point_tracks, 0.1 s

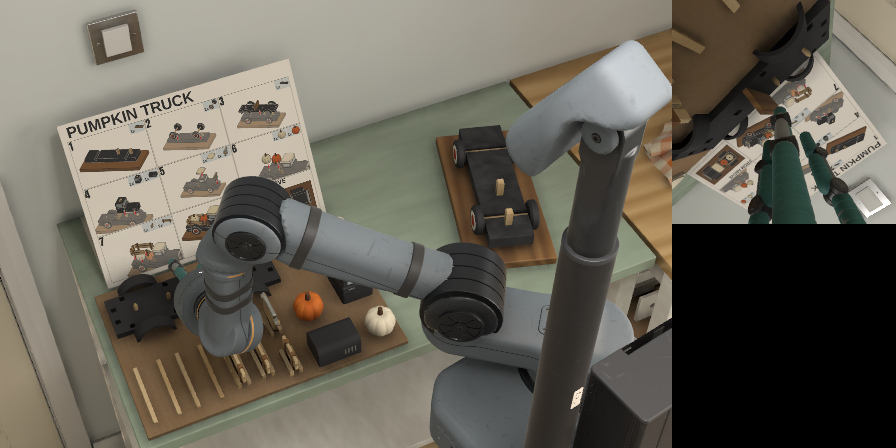R -249 85 1864, -34 -21 92, -91 31 -26, 40. Base. Camera 1519, -2 -68 -73
0: (201.6, 293.4, 1.753)
1: (202.3, 268.6, 1.872)
2: (168.0, 280.1, 1.856)
base: (0.000, 0.000, 0.000)

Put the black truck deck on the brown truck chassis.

0: (201.4, 293.9, 1.757)
1: (202.2, 269.2, 1.875)
2: (167.9, 280.7, 1.859)
